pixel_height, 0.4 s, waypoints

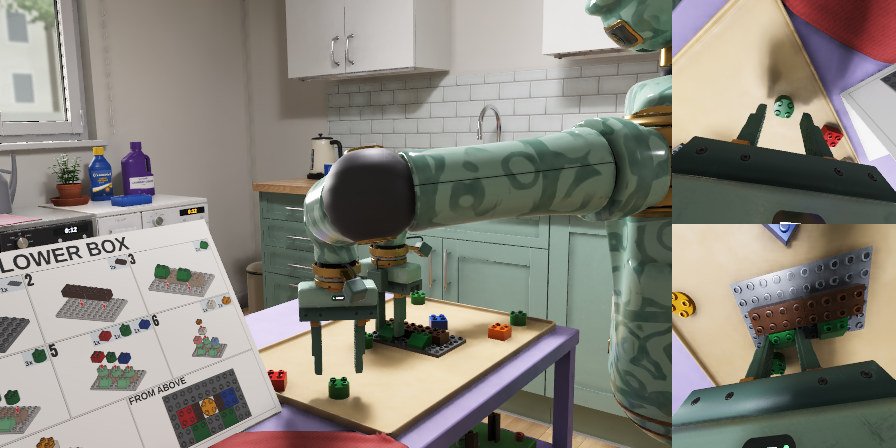R 88 367 1094, 0 100 1, 76 0 -65, 30. L -5 347 873, -1 100 -1, -100 -1 -6, 47. Base. Camera 401, 0 16 99, 100 3 0

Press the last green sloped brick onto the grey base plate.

R390326034500500500470 L338363053 B500500500
